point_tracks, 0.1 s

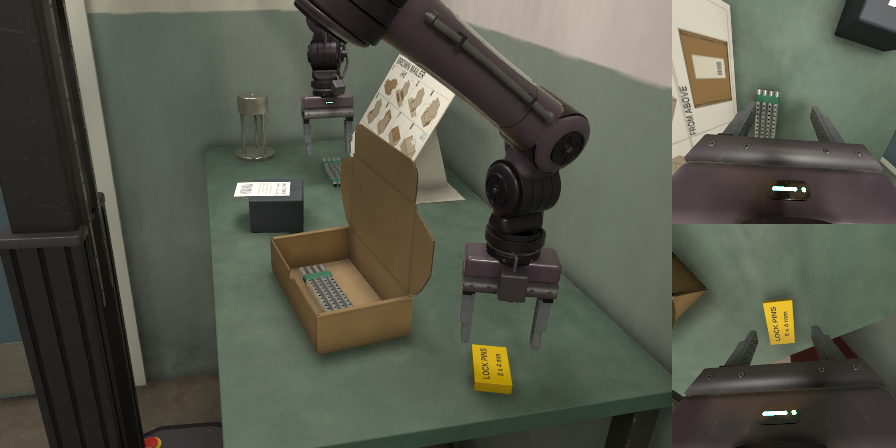R 214 143 793, 0 90 43, 99 7 -15, 77. L -17 -169 1382, 2 95 30, -98 8 -19, 78. Base. Camera 532, 1 -90 -43
0: (511.3, 251.8, 0.741)
1: (461.5, 329.6, 0.800)
2: (538.1, 337.1, 0.786)
10: (326.0, 94.3, 1.346)
11: (306.1, 149.5, 1.373)
12: (348.7, 146.9, 1.392)
base: (0.000, 0.000, 0.000)

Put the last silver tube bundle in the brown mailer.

0: (511.2, 251.9, 0.741)
1: (461.4, 329.7, 0.800)
2: (538.0, 337.1, 0.786)
10: (331.2, 96.5, 1.399)
11: (311.4, 149.4, 1.427)
12: (352.5, 147.3, 1.444)
base: (0.000, 0.000, -0.001)
